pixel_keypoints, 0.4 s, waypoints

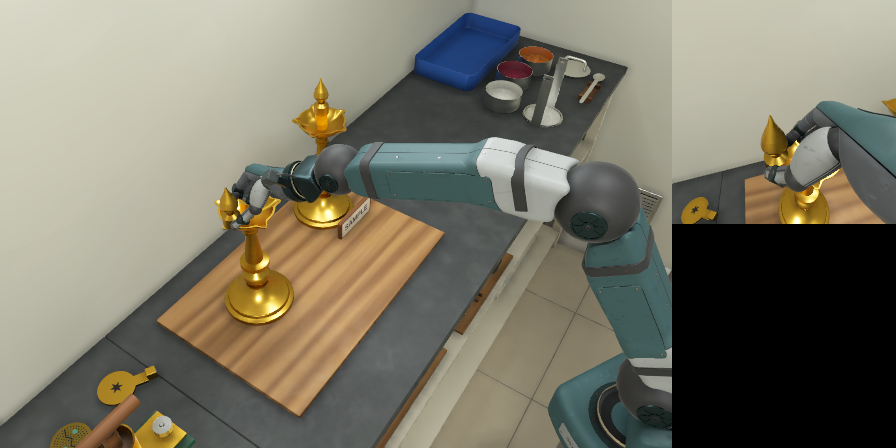R -176 -17 1030, -63 69 35, -36 -66 66, 14, tips 14 26 124, 15 65 126, 6 45 62. Base. Camera 1045, 0 -71 -71

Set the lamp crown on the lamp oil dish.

R450365534410442541408431532t504528491i505472489m500500500 B500500500
